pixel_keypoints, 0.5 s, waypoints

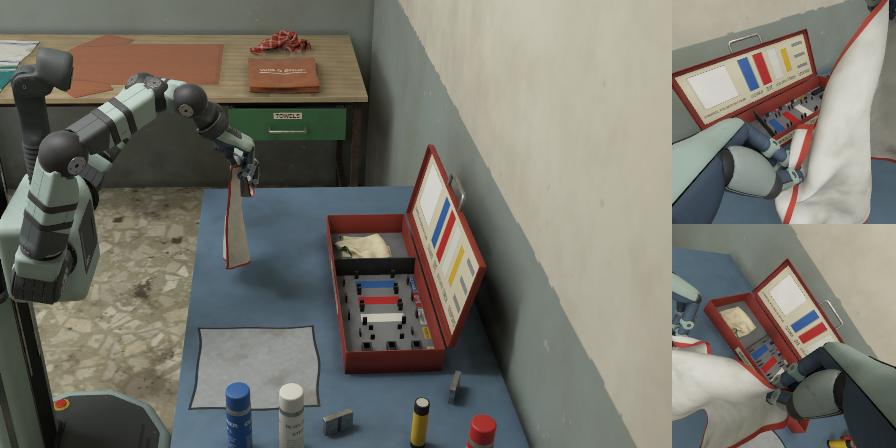R -210 -115 1730, -3 85 52, 98 -8 20, 0, tips 12 37 104, 19 42 105, 4 39 106, -10 38 102. L -224 -81 1897, -7 99 -7, -99 -7 7, 0, tips 12 -33 104, 17 -43 106, 2 -42 106, -11 -40 102. Base. Camera 1132, 3 -86 -52

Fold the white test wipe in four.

Rt504522489i497484492m500493495r500501500 L411375501391447502423449500t501529500i501468499m501468500r500465499 B500500500
